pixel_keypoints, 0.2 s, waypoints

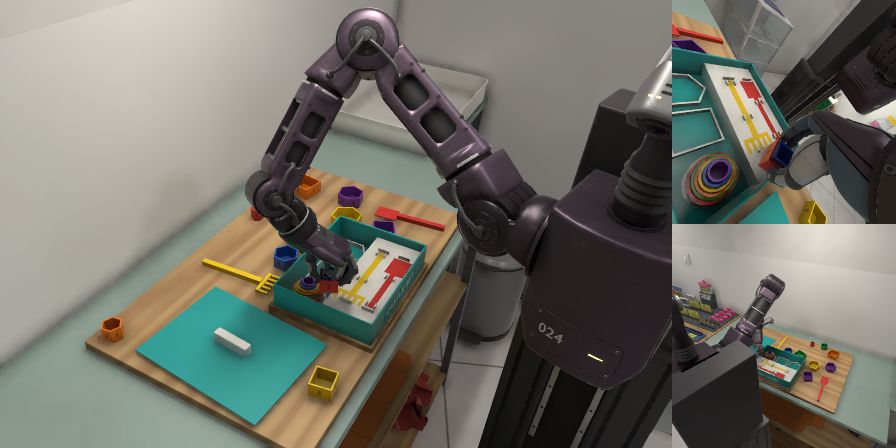R -11 91 993, -4 81 59, 100 4 2, 28, tips 12 19 105, 20 59 106, 6 59 105, -8 35 47, -18 35 43. Base. Camera 773, 5 -81 -58

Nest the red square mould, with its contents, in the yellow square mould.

R494528452482613456502617452t501512498i499494499m499496499r500499501l500500500 B500500500
